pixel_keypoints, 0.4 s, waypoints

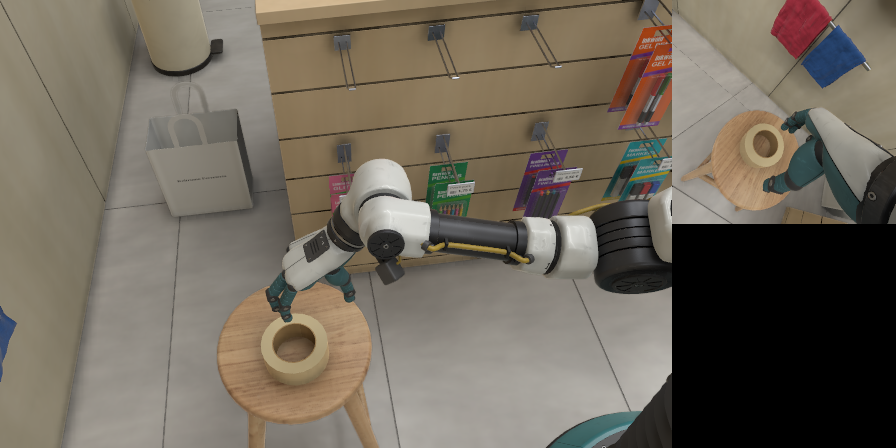R -30 119 895, 5 63 77, -97 22 -12, 83, tips 15 -4 124, 23 93 126, 6 97 125, -10 40 66, -22 39 60. Camera 1324, -5 -63 -77

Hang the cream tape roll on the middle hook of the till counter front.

R476584562504640554460656558t500518500i501490500m500482500r500500500l500500500
